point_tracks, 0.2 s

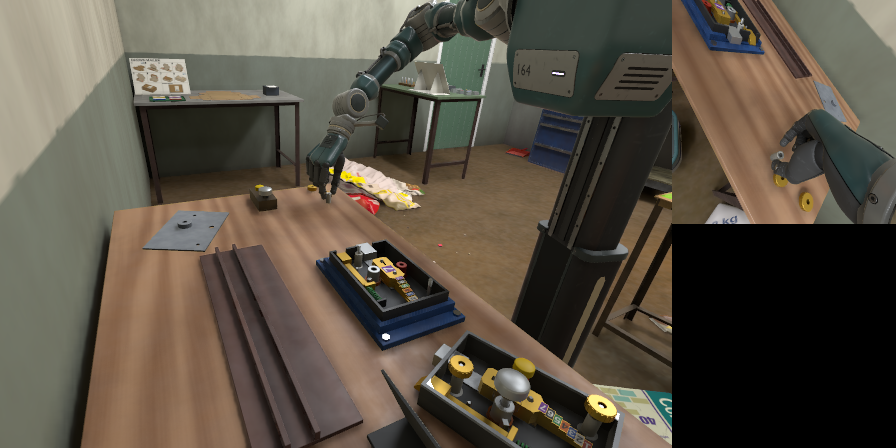R -18 -80 896, -4 90 44, -56 35 -75, 13, tips 15 27 125, 15 66 126, 6 44 74, -10 40 66, -21 39 60. Base. Camera 361, 4 -89 -45
0: (329.2, 142.7, 0.843)
1: (331.5, 188.9, 0.908)
2: (323.9, 192.6, 0.884)
3: (0.015, 0.027, 0.125)
4: (0.015, 0.066, 0.126)
5: (0.006, 0.044, 0.074)
6: (-0.010, 0.040, 0.066)
7: (-0.021, 0.039, 0.060)
base: (0.000, 0.000, 0.000)

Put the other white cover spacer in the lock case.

0: (329.2, 144.9, 0.846)
1: (331.3, 190.9, 0.911)
2: (323.8, 194.6, 0.886)
3: (0.015, 0.028, 0.125)
4: (0.015, 0.067, 0.126)
5: (0.006, 0.043, 0.073)
